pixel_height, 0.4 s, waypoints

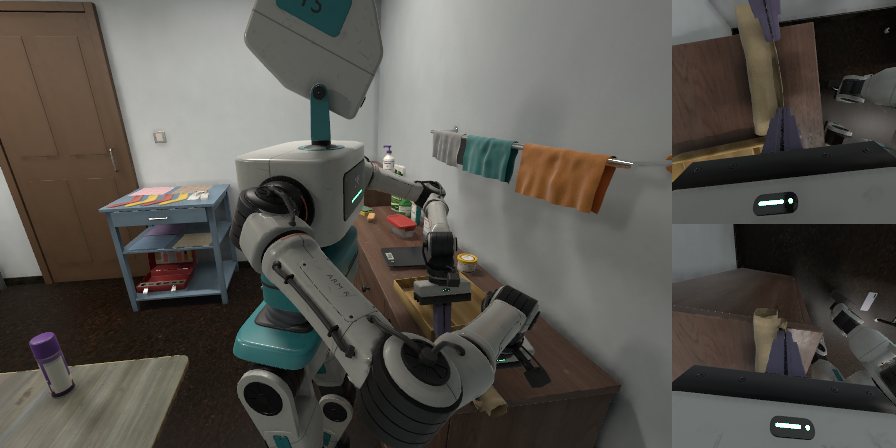R 275 567 503, -4 97 24, -99 -1 -13, 2. L 257 568 643, 3 97 -24, -99 0 -13, 2. Base. Camera 588, -1 35 94, 100 2 0

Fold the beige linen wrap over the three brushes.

R469391021500500500511 L440345019500500500511 B500500500
